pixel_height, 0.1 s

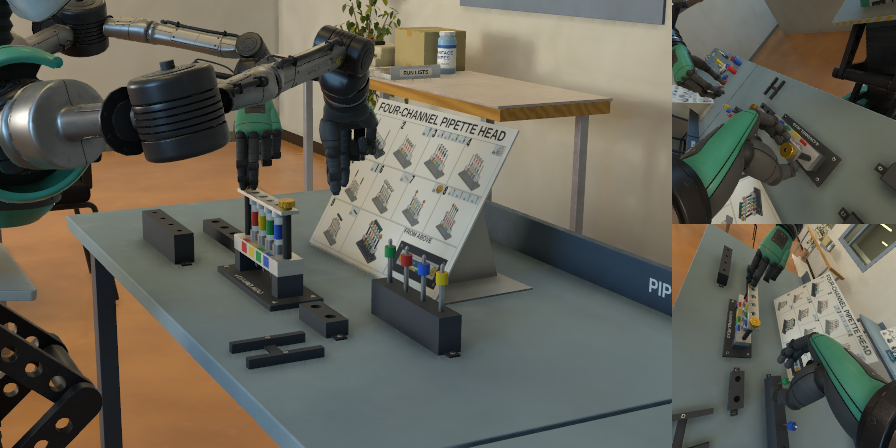R 2 329 1564, 0 100 1, 8 -1 100, 37, tips 15 20 125, 24 73 126, 6 72 125, -10 40 66, -21 39 59. L -146 381 1827, 0 100 1, -10 -1 100, 34, tips 15 -22 124, 24 -71 125, 6 -71 125, -10 -41 65, -21 -39 59. Base. Camera 548, 0 24 97, 100 0 0

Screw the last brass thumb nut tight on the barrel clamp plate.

R336179219500500500500t500500500i500500500m500500500r500500500l500500500 L247177167499444499499t499500500i500500500m500500500r500500500l500500500 B500500500
